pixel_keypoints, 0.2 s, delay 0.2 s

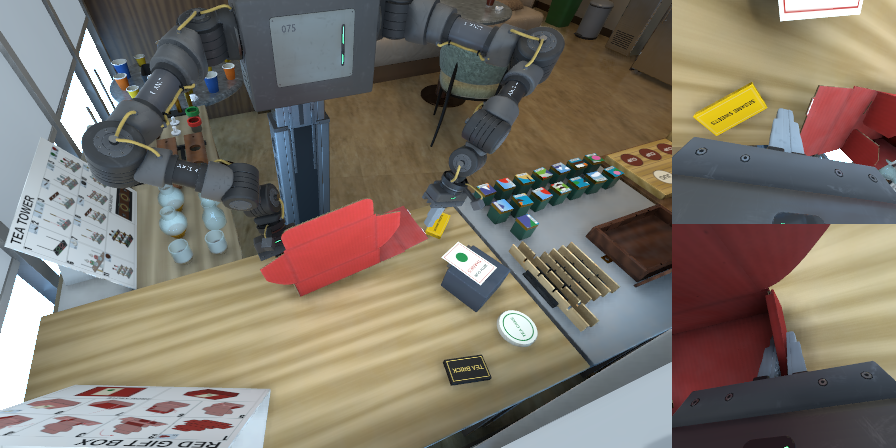R -115 126 887, 30 87 40, -92 37 -14, 9. L 266 -6 971, -28 73 63, -88 8 -47, 0. Base. Camera 787, 1 -67 -74

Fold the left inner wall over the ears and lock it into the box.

R439511501459569500452573502 L606456520577505495584507502 B500500500
